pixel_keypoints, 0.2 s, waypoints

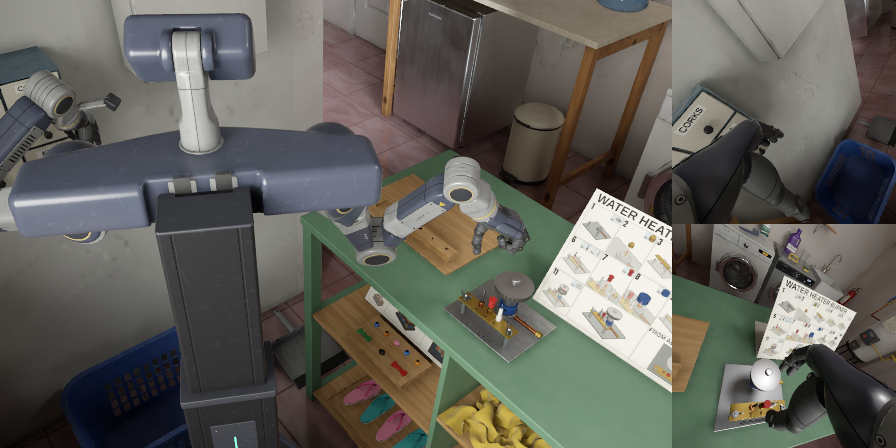R 337 50 1328, -3 73 68, 99 -8 13, 60, tips 15 9 125, 23 84 126, 6 84 125, -10 40 66, -21 39 60. L -534 -151 1369, -2 77 63, 18 63 -76, 96, tips 15 12 123, 21 -106 124, 4 -106 125, -13 -107 122, -28 -102 104. Base. Camera 1102, 2 -77 -64

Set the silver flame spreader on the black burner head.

done
